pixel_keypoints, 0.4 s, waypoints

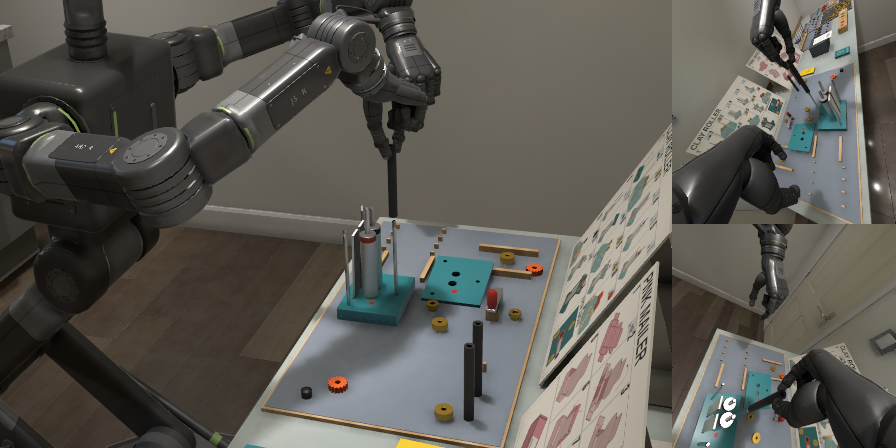R 84 -116 1410, 9 88 48, 68 -40 61, 2, tips 15 34 124, 16 58 126, 6 45 63, -10 43 56, -22 41 51. L 125 -186 1640, 6 89 45, -35 -40 85, 24, tips 15 -19 124, 15 -74 126, 6 -43 74, -10 -40 66, -21 -39 60. Base. Camera 821, -6 -89 -45

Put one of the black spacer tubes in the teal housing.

R551278501552394502559388500t502512496i502490497m500500500r500500500l500500500 L568240500564333501576347499t500500500i500500500m500500499r500500500l500500500 B500500500
